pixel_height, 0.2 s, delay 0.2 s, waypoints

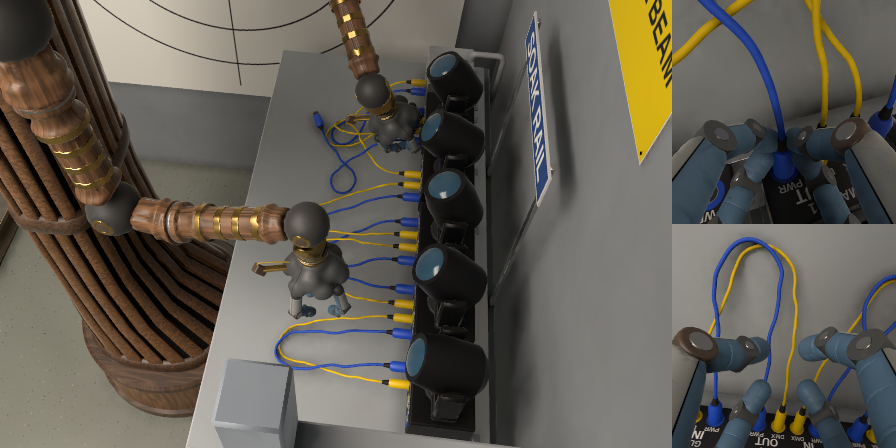R -12 1232 655, 9 100 0, 66 -6 75, 43, tips 0 -31 179, 32 0 179, 1 31 179, -31 0 179. L 213 1317 1187, 39 88 27, -57 0 83, 11, tips 0 14 176, 15 -3 176, 8 -17 174, -13 9 172. Base. Camera 1391, 1 82 57, 100 -2 0

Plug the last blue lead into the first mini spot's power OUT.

R321299159500500500499t500501499i500501500m500500500r500500500 L406138074500499498521t500514502i512504502m495491506r486496507 B501500499
